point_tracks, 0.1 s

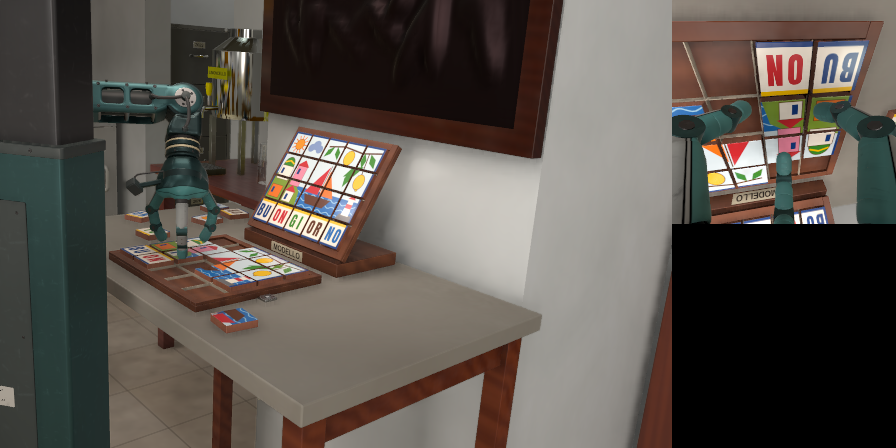R -281 27 1220, -9 91 41, -18 -42 89, 72, tips 0 -47 153, 38 22 152, -37 21 153. Base. Camera 1195, 6 -97 -24
0: (181.6, 176.8, 1.171)
1: (181.4, 249.2, 1.179)
2: (182.8, 227.2, 1.261)
3: (0.000, -0.047, 0.153)
4: (0.038, 0.022, 0.152)
5: (-0.037, 0.021, 0.153)
base: (0.000, 0.000, 0.000)

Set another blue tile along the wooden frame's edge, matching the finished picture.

0: (187.5, 171.3, 1.186)
1: (189.5, 243.1, 1.194)
2: (186.4, 222.0, 1.275)
3: (0.000, -0.046, 0.153)
4: (0.040, 0.023, 0.152)
5: (-0.039, 0.022, 0.153)
